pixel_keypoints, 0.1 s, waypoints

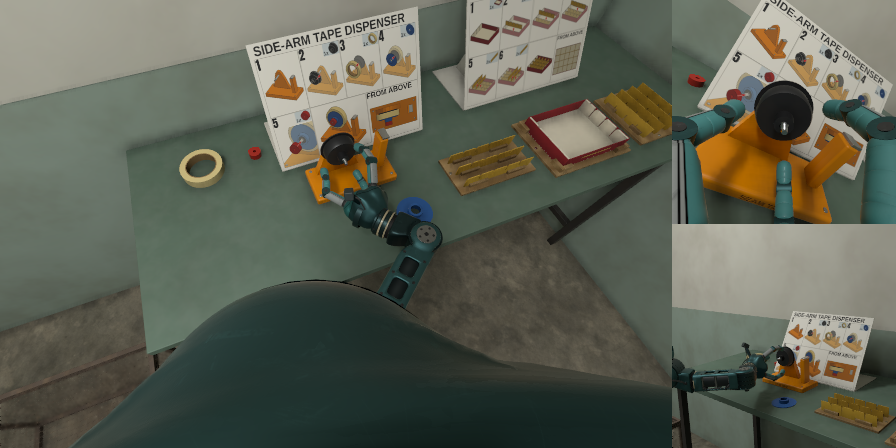R 26 -130 749, -36 -82 45, 93 -32 15, 89, tips 0 -53 152, 46 26 152, -46 26 152. Base. Camera 706, 0 -48 -88

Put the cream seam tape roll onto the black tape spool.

R528476500484425499531402501t500499500i501501500m501499500 B500500491
